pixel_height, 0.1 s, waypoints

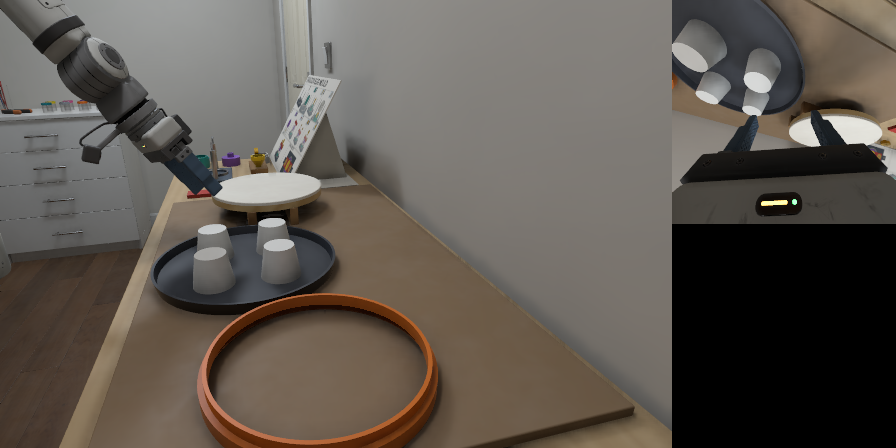R -226 194 690, 52 83 20, -60 20 77, 76. Camera 316, -1 36 93, 100 3 0

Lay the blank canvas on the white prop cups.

R202181124490495497503
